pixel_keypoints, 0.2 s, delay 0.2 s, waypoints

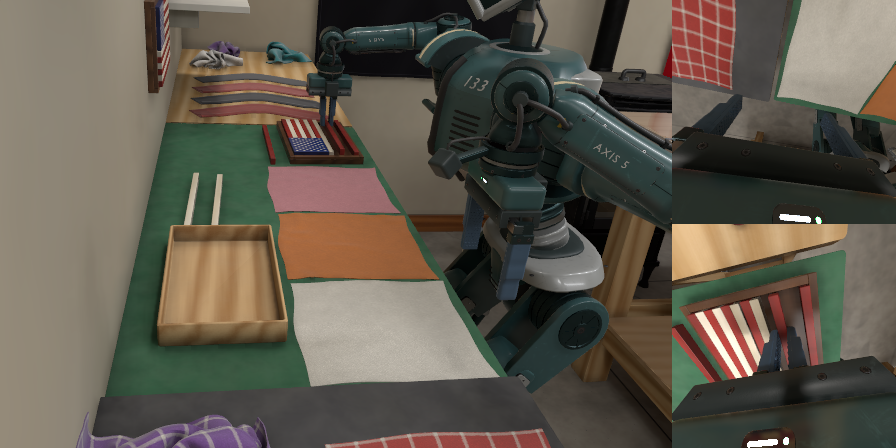R -25 -272 1717, -7 89 44, 98 -2 21, 11. L 182 46 780, -8 90 43, -16 -44 88, 110. Base. Camera 535, 8 -90 -43

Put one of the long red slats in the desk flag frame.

R493282502485349502493349501 L668416500631519500671598500
